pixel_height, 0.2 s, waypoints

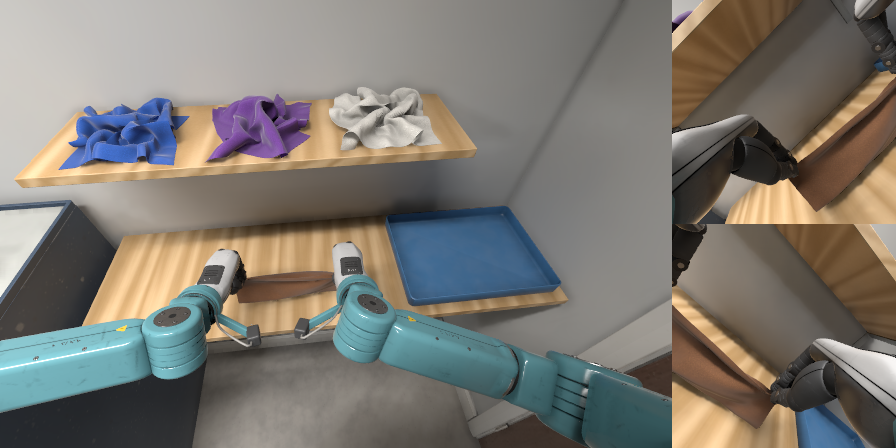R 14 514 341, -1 92 40, -4 -40 92, 0, tips 14 39 125, 21 48 125, 5 48 125. L -191 513 325, -1 91 41, 4 41 -91, 0, tips 17 -41 125, 21 -49 125, 7 -44 124. Base. Camera 613, 0 74 67, 100 0 0

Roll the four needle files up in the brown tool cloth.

R342278093506500500500t505529487i497481490m500492495 L238285094506500501500t502471487i497520490m498506496 B500500500
